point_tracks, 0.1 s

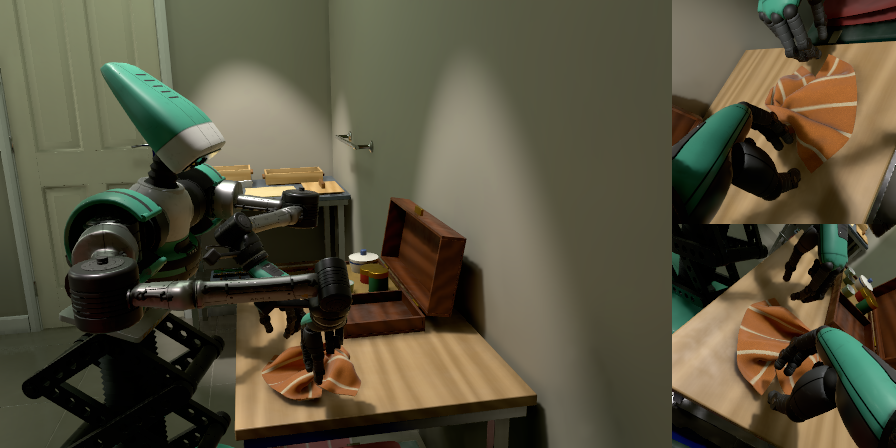R -34 254 986, 3 97 25, -21 -24 95, 26, tips 15 26 124, 24 67 125, 6 67 125, -10 40 66, -22 39 60. L -116 213 1155, 3 97 24, -90 -7 42, 31, tips 15 -24 124, 24 -70 125, 6 -70 125, -10 -40 66, -21 -39 60. Base. Camera 547, -3 -97 -24
0: (312.3, 305.0, 0.956)
1: (317.5, 376.0, 0.964)
2: (312.9, 363.1, 1.008)
3: (0.015, 0.026, 0.124)
4: (0.024, 0.067, 0.125)
5: (0.006, 0.067, 0.125)
6: (-0.010, 0.040, 0.066)
7: (-0.022, 0.039, 0.060)
10: (274.6, 271.6, 1.126)
11: (267.5, 325.9, 1.166)
12: (288.9, 329.6, 1.144)
13: (0.015, -0.024, 0.124)
14: (0.024, -0.070, 0.125)
15: (0.006, -0.070, 0.125)
16: (-0.010, -0.040, 0.066)
17: (-0.021, -0.039, 0.060)
base: (0.000, 0.000, 0.000)

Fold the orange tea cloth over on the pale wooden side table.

0: (307.4, 317.6, 0.959)
1: (312.2, 388.3, 0.966)
2: (307.8, 375.0, 1.010)
3: (0.014, 0.026, 0.125)
4: (0.024, 0.068, 0.126)
5: (0.006, 0.068, 0.125)
7: (-0.021, 0.039, 0.060)
10: (273.7, 283.9, 1.123)
11: (266.5, 337.9, 1.162)
12: (288.1, 341.8, 1.141)
